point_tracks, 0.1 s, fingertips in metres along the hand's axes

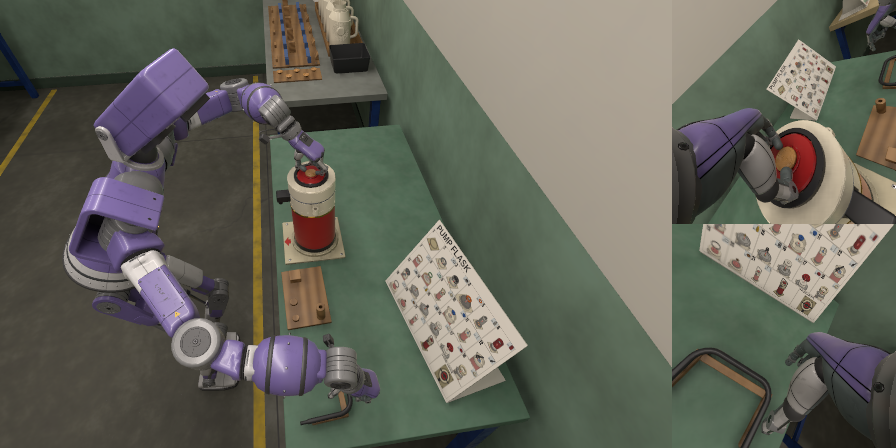R 38 426 969, -33 68 65, 92 8 39, 60, tips 15 -4 124, 15 97 126, 7 44 74, -10 40 66. L -76 -159 1207, 3 62 78, -93 -27 25, 18, tips 17 -23 107, 17 -68 108, 6 -45 65, -10 -42 58. Base. Camera 1122, 0 -67 -75
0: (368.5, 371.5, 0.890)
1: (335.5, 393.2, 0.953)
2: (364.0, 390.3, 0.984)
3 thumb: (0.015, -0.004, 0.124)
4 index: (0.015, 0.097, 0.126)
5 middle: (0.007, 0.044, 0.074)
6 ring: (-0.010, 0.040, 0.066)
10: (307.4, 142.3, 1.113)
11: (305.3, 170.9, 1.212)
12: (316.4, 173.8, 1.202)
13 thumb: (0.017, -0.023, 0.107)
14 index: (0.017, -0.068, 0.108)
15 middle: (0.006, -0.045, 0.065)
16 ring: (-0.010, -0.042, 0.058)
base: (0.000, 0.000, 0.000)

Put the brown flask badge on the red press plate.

0: (368.5, 371.5, 0.890)
1: (335.5, 393.2, 0.953)
2: (363.9, 390.3, 0.984)
10: (307.3, 142.3, 1.113)
11: (307.5, 171.5, 1.210)
12: (314.2, 173.2, 1.204)
13 thumb: (0.017, -0.027, 0.105)
14 index: (0.018, -0.065, 0.107)
16 ring: (-0.010, -0.041, 0.058)
